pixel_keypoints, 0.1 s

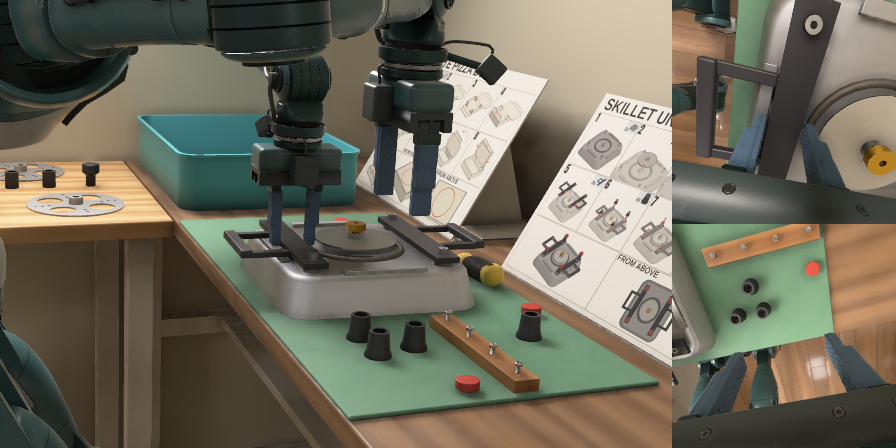R 68 -32 1070, -6 97 25, 36 26 -90, 80. L -58 15 1369, -7 96 26, 94 -2 33, 36. Base. Camera 1241, 6 -97 -25

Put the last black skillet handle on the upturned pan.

L461384500479515501431517499 B500500500
